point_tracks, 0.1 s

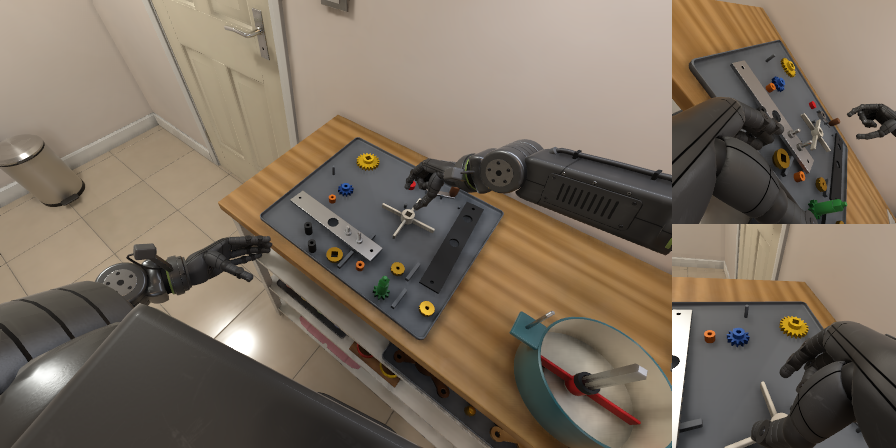R 160 -61 615, -43 60 68, -19 -79 58, 28, tips 13 11 105, 13 68 105, 5 37 63, -8 34 56, -18 33 50. L -140 60 526, 99 12 -5, -10 54 -84, 81, tips 13 10 103, 18 -89 104, 3 -90 105, -11 -90 102, -24 -88 86. Base. Camera 587, 0 -59 -81
0: (452.8, 149.6, 0.533)
1: (416.4, 202.6, 0.601)
2: (408.5, 185.5, 0.629)
3: (0.013, 0.011, 0.105)
4: (0.013, 0.068, 0.105)
5: (0.005, 0.037, 0.063)
6: (-0.008, 0.034, 0.056)
7: (-0.018, 0.033, 0.050)
10: (190.7, 248.2, 0.531)
11: (246.2, 276.1, 0.484)
12: (264.8, 239.9, 0.568)
13: (0.013, 0.010, 0.103)
14: (0.018, -0.089, 0.104)
15: (0.003, -0.090, 0.105)
16: (-0.011, -0.090, 0.102)
17: (-0.024, -0.088, 0.086)
base: (0.000, 0.000, 0.000)

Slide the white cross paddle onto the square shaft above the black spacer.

0: (446.3, 158.9, 0.591)
1: (416.9, 208.7, 0.655)
2: (406.6, 193.2, 0.682)
4: (0.013, 0.067, 0.105)
6: (-0.009, 0.034, 0.055)
7: (-0.018, 0.032, 0.050)
10: (190.7, 248.1, 0.531)
11: (246.2, 276.0, 0.484)
12: (264.8, 239.9, 0.568)
